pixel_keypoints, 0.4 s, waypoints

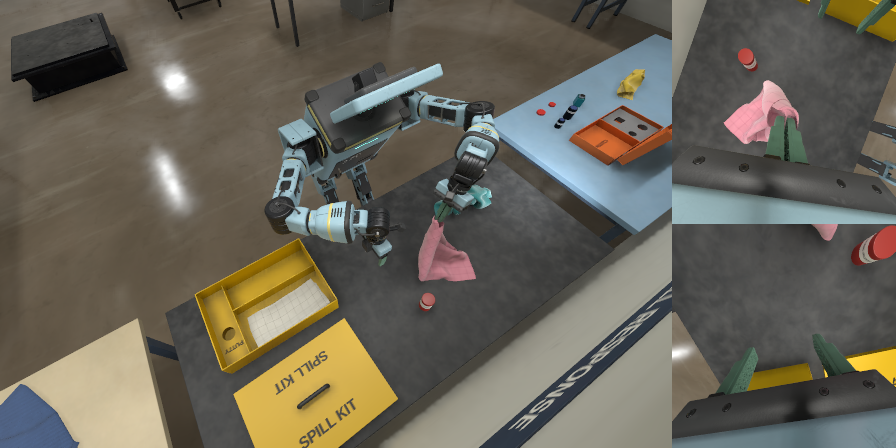R 136 103 1068, 5 52 85, 52 72 -47, 77. L 357 -22 1030, -21 73 66, -63 -61 48, 3. Base. Camera 1973, -6 -53 -85

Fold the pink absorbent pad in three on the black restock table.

R541519498531528498547559498 L618418423596464422605472419 B500500500
